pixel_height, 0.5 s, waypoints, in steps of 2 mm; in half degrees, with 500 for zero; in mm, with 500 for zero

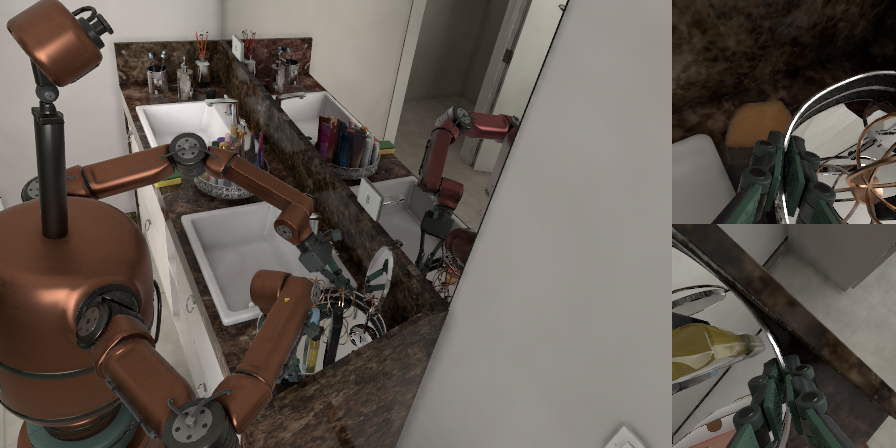R 35 1033 745, 26 96 -8, -16 -4 -99, 5. L 171 1034 1039, 68 71 -17, -25 1 -97, 6. Camera 1982, 8 61 79, 99 -13 0

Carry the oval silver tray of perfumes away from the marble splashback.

R273376477499502500495 L331291477499500500494
